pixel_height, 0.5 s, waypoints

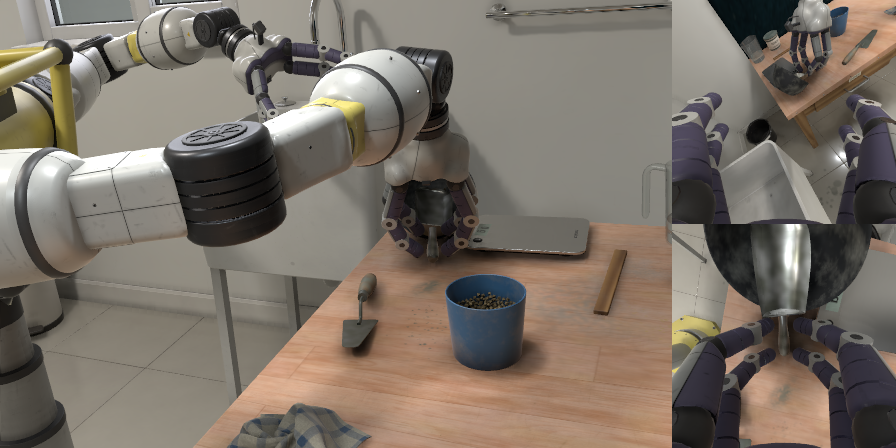R 128 538 1285, 4 95 30, 99 0 -15, 30, tips 30 -28 235, 29 28 234, -29 28 234, -29 -28 235. L -70 336 1612, 68 49 -54, -73 37 -57, 202, tips 29 117 235, 29 -117 235, -29 -117 235, -29 117 234. Camera 583, -4 36 93, 100 10 0

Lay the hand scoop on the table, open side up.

R432241031501500500501t500499500i500501500m500500500r500500500 L318102247i500500500m500500500
